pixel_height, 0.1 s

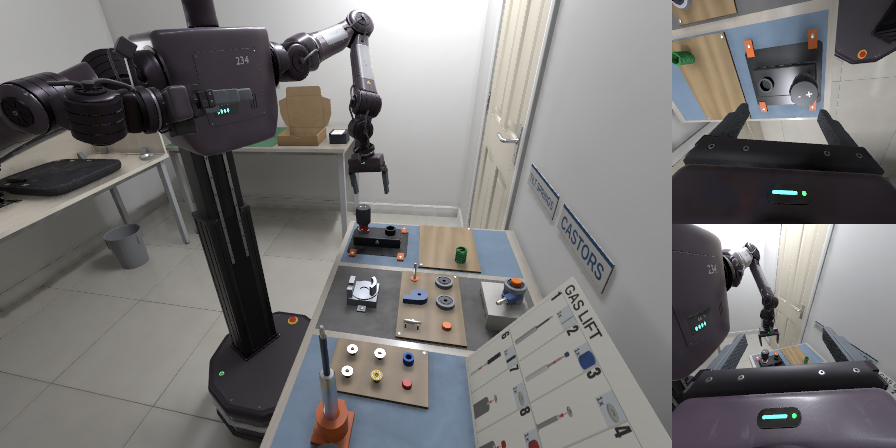R -205 89 632, 67 7 74, 73 -23 -64, 110. L 91 458 1032, 15 99 -2, -89 14 43, 100. Base. Camera 658, -3 49 87, 100 6 0

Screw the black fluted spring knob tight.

done
